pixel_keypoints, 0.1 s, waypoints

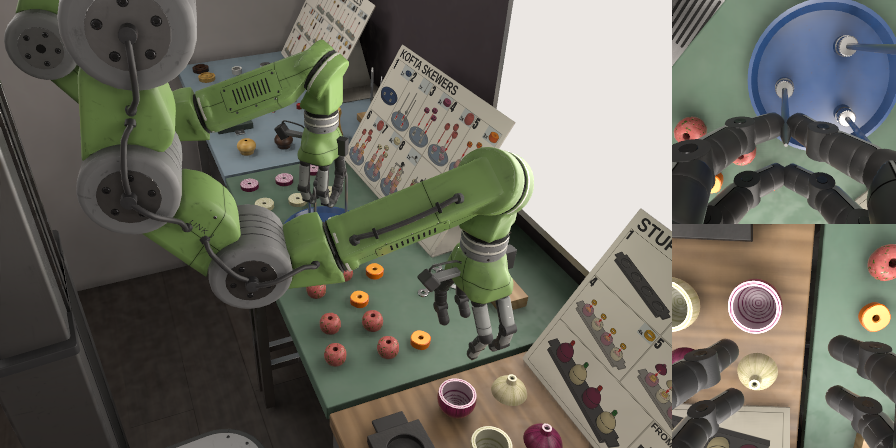R 191 152 910, 1 80 59, -41 -54 73, 56, tips 18 -36 147, 18 36 147, -18 36 147, -18 -36 146. L -24 -50 1181, 0 80 60, 43 -54 72, 0, tips 19 8 146, 18 -8 146, -18 -5 146, -18 6 145. Base. Camera 795, -1 -80 -59

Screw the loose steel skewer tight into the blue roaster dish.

R642560501646682500617631501t500500500i500500500m500500500r500500500 L480379494484462490478465498t500485492i500523488m500521488r500480489 B500500500
